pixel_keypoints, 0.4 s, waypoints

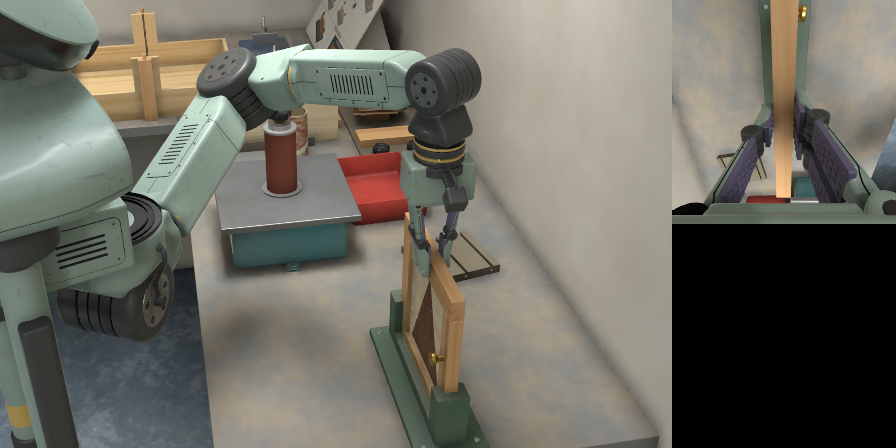R 128 42 1192, 1 85 52, -98 11 -16, 17. Base. Camera 889, 0 -85 -52

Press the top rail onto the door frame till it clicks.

R601424498603542497589544499 B500500499
